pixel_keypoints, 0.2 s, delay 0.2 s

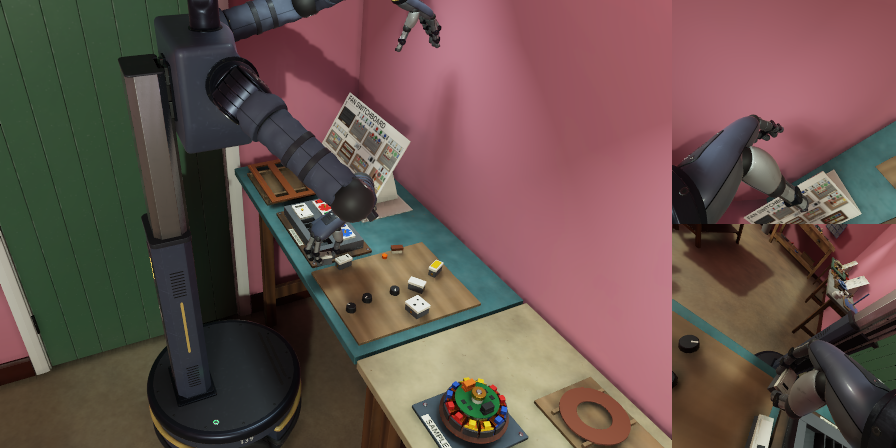R -28 91 1579, -3 82 57, -90 23 -37, 30, tips 15 26 124, 23 65 124, 6 76 126, -9 40 60, -21 40 54. L 222 -484 1552, -3 82 57, -91 21 -35, 96, tips 15 12 123, 21 -106 124, 4 -106 125, -13 -107 122, -28 -104 102. Base. Camera 1853, 3 -82 -57

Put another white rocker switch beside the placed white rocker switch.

R488475509493528505479527517t499501500i500506502m501492498r499501497l500500498 B500500500
